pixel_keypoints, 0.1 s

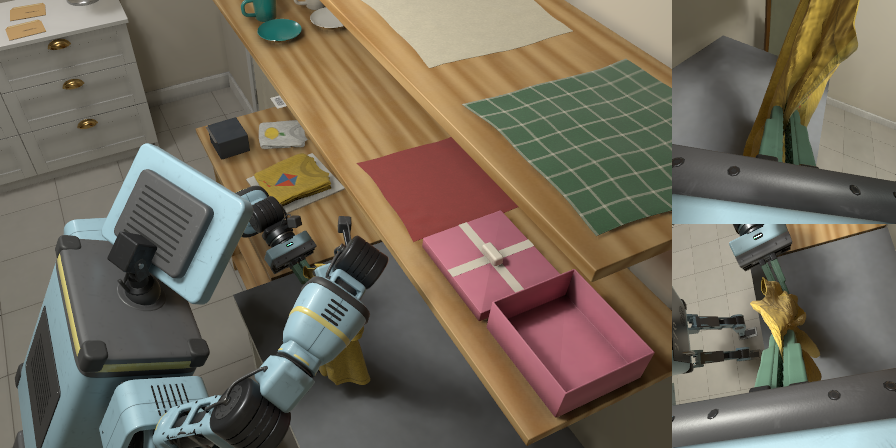R -2 110 1298, -22 21 95, 91 -30 28, 3. L -53 142 1493, 55 79 -25, -80 43 -41, 5. Base. Camera 1449, -2 -71 -71

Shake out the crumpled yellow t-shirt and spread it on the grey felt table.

R512567500494582501502578499 L447504495467575500479566501
